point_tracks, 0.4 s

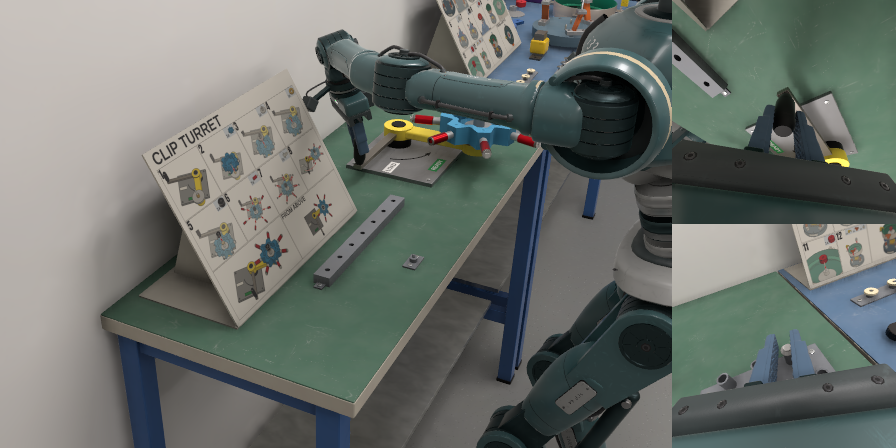R 457 -301 2041, -70 -6 71, 67 -38 64, 16. L 48 -159 1704, 23 80 55, -32 -48 82, 24. Base. Camera 798, 1 -87 -50
0: (570.9, 95.0, 1.956)
1: (521.8, 99.5, 2.029)
2: (529.8, 95.3, 2.052)
10: (345.5, 90.3, 1.638)
11: (355.4, 139.1, 1.722)
12: (362.9, 147.9, 1.686)
base: (0.000, 0.000, 0.000)

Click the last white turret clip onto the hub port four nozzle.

0: (570.8, 94.3, 1.955)
1: (523.6, 98.0, 2.034)
2: (528.0, 95.6, 2.047)
10: (343.9, 90.0, 1.639)
11: (355.4, 141.1, 1.714)
12: (358.8, 145.1, 1.697)
